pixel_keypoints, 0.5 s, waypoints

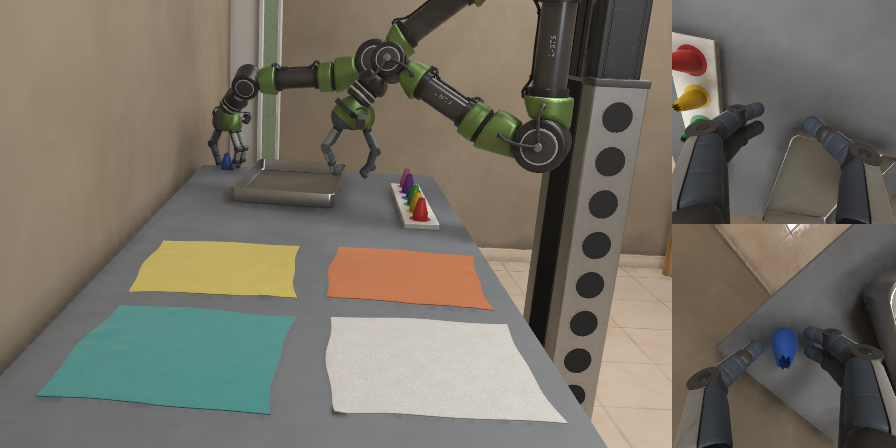R -304 -174 1879, -5 96 28, 83 20 -52, 44, tips 0 -31 146, 12 30 147, -12 30 147. L 30 -117 1437, -5 96 28, -100 -2 -9, 44, tips 0 31 145, 12 -30 147, -12 -29 147. Base. Camera 397, 5 -96 -28

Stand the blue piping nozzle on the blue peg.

R391341500384404498397407502t500505500i500490500m500490500 L516333500497416500529418500t500501500i500500500m500500500 B500500500
